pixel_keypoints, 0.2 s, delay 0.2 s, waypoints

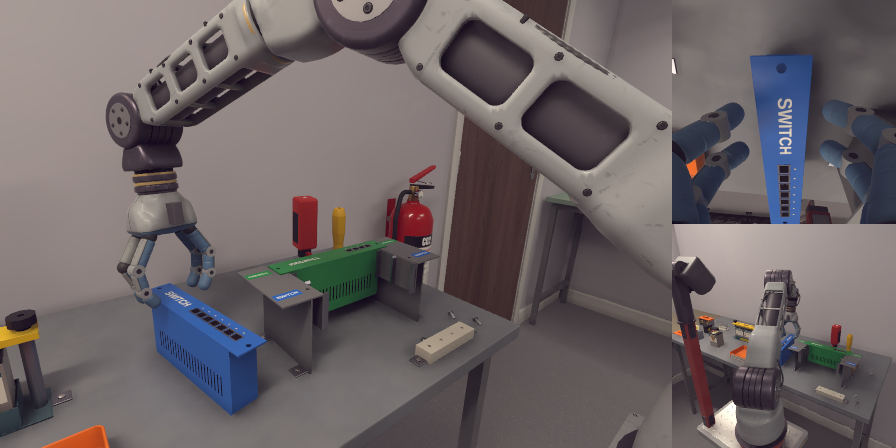R -252 99 571, 9 98 17, 63 -19 75, 61, tips 18 -38 146, 18 38 147, -18 39 146, -18 -39 146. Base. Camera 377, 3 -96 -27

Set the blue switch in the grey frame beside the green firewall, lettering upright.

R347464404321594438375568451t500500500i500500500m500500500r500500500 B500500500
